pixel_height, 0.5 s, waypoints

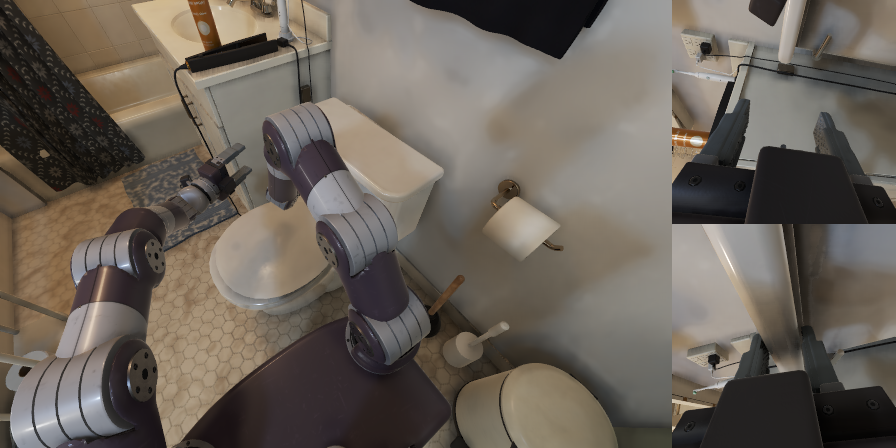R -32 512 648, 44 9 89, -8 100 -6, 36. L -262 509 592, 49 2 87, -2 100 -1, 69. Camera 803, 0 81 59, 100 0 0

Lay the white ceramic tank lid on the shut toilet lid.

R319148295501497499490 L241159294500500500500
